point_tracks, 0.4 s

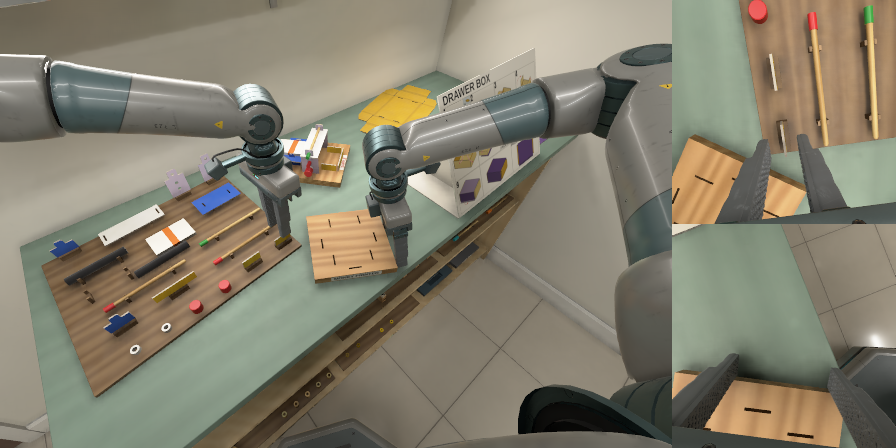R 134 41 696, 20 61 76, 16 75 -64, 100. L -124 3 656, -1 65 76, -70 -54 46, 31. Base. Camera 576, 0 -65 -76
0: (389.9, 206.8, 0.605)
1: (386.4, 221.4, 0.735)
2: (401.2, 262.6, 0.658)
10: (269.2, 182.6, 0.565)
11: (270.9, 218.1, 0.668)
12: (285.2, 230.8, 0.644)
base: (0.000, 0.000, 0.000)

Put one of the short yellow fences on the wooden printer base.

0: (389.9, 206.8, 0.605)
1: (386.4, 221.4, 0.735)
2: (401.1, 262.6, 0.658)
10: (270.5, 185.2, 0.570)
11: (273.7, 221.3, 0.670)
12: (284.6, 231.0, 0.653)
